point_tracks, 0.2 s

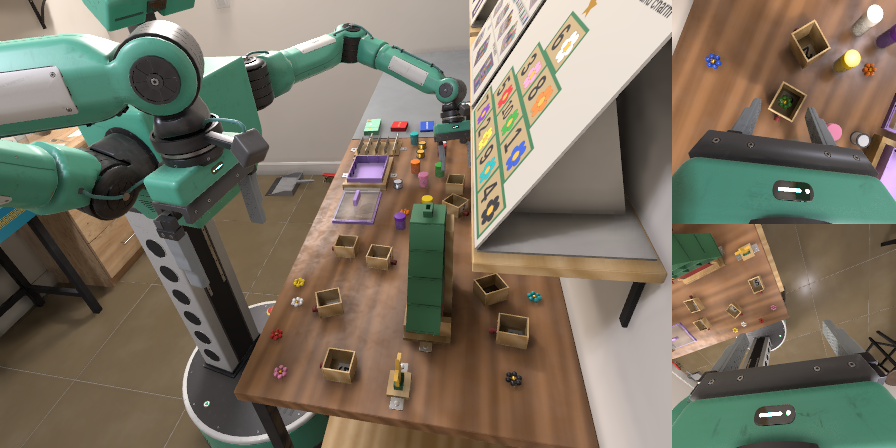R -129 23 502, 14 79 59, -41 59 -69, 110. L 350 -170 1199, 12 98 13, -99 11 10, 66. Base. Camera 697, -14 -79 -59
0: (194.3, 153.3, 0.431)
1: (257.6, 211.0, 0.547)
2: (193.5, 278.6, 0.457)
10: (452.7, 121.9, 1.183)
11: (441.1, 165.9, 1.203)
12: (471.4, 162.2, 1.195)
base: (0.000, 0.000, 0.000)

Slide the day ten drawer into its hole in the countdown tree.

0: (193.9, 153.3, 0.431)
1: (257.4, 211.0, 0.547)
2: (193.2, 278.5, 0.457)
10: (457.5, 121.0, 1.185)
11: (440.4, 163.4, 1.216)
12: (471.3, 163.5, 1.190)
